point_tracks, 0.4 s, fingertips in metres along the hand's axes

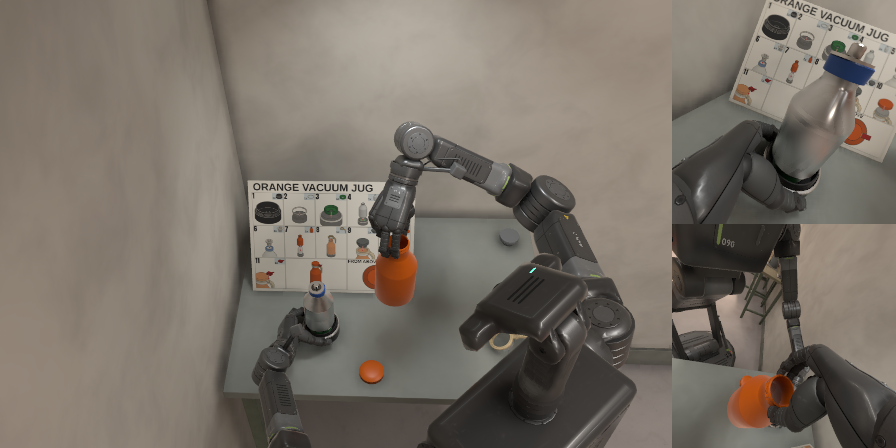R 127 42 1372, 5 67 74, -46 67 -58, 40, tips 15 15 124, 24 71 125, 6 70 125, -10 42 56, -22 42 51. L -45 257 1644, 73 9 68, 48 64 -60, 84, tips 15 2 125, 24 -97 126, 5 -98 125, -10 -42 56, -22 -42 51. Base. Camera 1418, -4 -67 -74
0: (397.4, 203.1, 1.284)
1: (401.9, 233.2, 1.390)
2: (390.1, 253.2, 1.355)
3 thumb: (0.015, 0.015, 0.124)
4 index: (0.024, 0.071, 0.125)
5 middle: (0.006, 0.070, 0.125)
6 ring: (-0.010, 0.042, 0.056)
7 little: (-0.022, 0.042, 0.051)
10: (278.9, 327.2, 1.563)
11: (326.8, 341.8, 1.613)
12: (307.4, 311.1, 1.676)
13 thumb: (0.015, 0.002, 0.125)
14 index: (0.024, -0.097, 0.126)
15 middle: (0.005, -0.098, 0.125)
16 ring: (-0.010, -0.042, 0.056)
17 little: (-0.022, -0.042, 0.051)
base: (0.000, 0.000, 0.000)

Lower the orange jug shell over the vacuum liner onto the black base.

0: (351.6, 183.6, 1.282)
1: (359.4, 218.1, 1.383)
2: (346.1, 231.5, 1.359)
3 thumb: (0.017, 0.045, 0.117)
4 index: (0.022, 0.055, 0.121)
5 middle: (0.006, 0.055, 0.120)
6 ring: (-0.011, 0.042, 0.056)
10: (278.9, 327.3, 1.564)
11: (325.3, 339.6, 1.618)
12: (308.8, 313.3, 1.672)
13 thumb: (0.016, -0.028, 0.124)
14 index: (0.023, -0.085, 0.128)
15 middle: (0.006, -0.081, 0.124)
16 ring: (-0.010, -0.042, 0.057)
17 little: (-0.021, -0.042, 0.051)
